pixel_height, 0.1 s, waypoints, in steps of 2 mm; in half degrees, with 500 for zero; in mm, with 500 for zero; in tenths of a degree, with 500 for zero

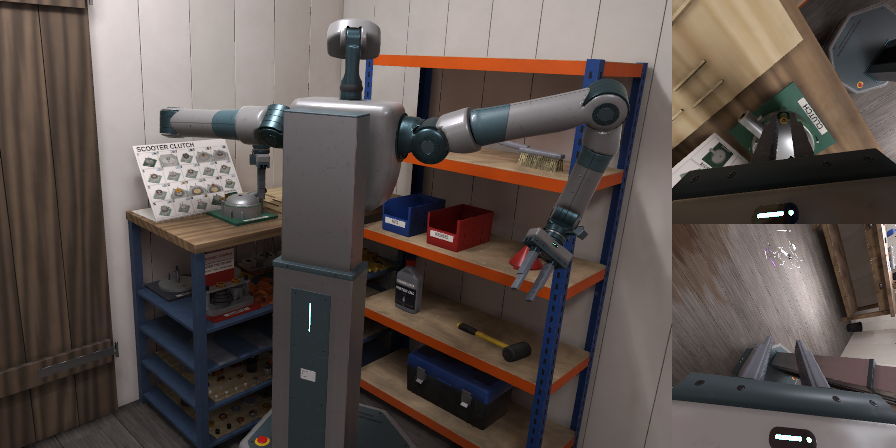R 522 572 1401, -53 71 -48, -80 -60 0, 42. L -271 521 2162, 0 100 0, 25 0 -97, 21. Base. Camera 1470, 1 28 96, 100 -4 0

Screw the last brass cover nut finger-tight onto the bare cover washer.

R523290449500500500501 L260194475500498500479 B500500499
